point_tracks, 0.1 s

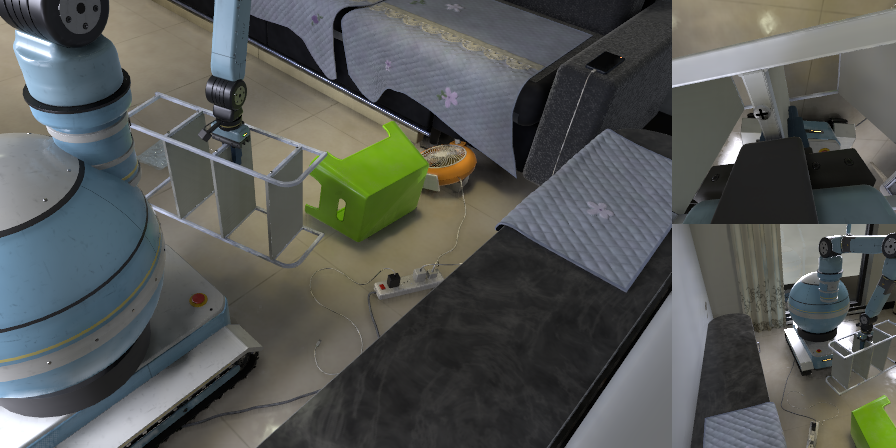R -293 -180 1603, -4 73 68, 88 36 -33, 15. Camera 1384, 4 -73 -68
0: (228.9, 124.4, 1.521)
1: (227.6, 158.2, 1.608)
2: (237.5, 162.0, 1.597)

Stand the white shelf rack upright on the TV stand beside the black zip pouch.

0: (234.9, 108.1, 1.485)
1: (235.3, 144.3, 1.570)
2: (241.2, 146.6, 1.563)
